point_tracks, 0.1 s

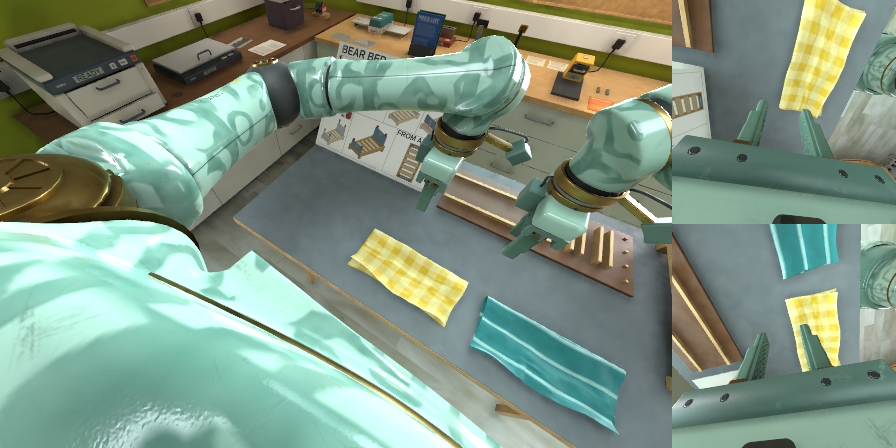R 307 29 407, 0 56 83, -61 66 -45, 40. L 178 -53 459, -1 56 83, -59 67 -46, 40. Base. Head 37 56. Camera 544, 0 -56 -83
0: (572.1, 193.2, 0.308)
1: (519.0, 228.2, 0.420)
2: (509.6, 252.5, 0.393)
10: (452.7, 143.5, 0.360)
11: (420.2, 205.4, 0.445)
12: (433.2, 186.2, 0.473)
base: (0.000, 0.000, 0.000)
head: (0.649, 0.981)

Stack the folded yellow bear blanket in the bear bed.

0: (569.9, 194.2, 0.310)
1: (517.6, 228.7, 0.422)
2: (508.1, 253.0, 0.395)
10: (451.5, 144.7, 0.362)
11: (419.3, 206.1, 0.447)
12: (432.3, 186.9, 0.475)
